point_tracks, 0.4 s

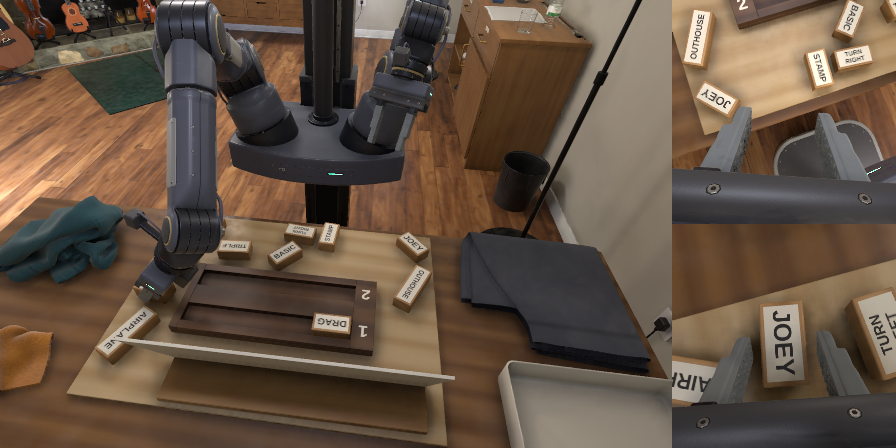R -344 114 731, -57 46 68, 31 -65 70, 50. L 101 -167 771, -28 93 24, -86 -35 36, 50. Base. Camera 629, 2 -73 -68
0: (172.5, 257.4, 0.650)
1: (142.8, 297.0, 0.707)
2: (166.2, 269.3, 0.756)
10: (404.5, 79.5, 0.741)
11: (369.7, 135.5, 0.783)
12: (401.3, 145.1, 0.758)
base: (0.000, 0.000, 0.000)

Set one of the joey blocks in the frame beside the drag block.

0: (172.1, 258.2, 0.653)
1: (151.1, 287.4, 0.727)
2: (157.7, 279.5, 0.741)
10: (404.6, 79.5, 0.742)
11: (369.8, 135.5, 0.783)
12: (401.3, 145.1, 0.758)
base: (0.000, 0.000, 0.001)
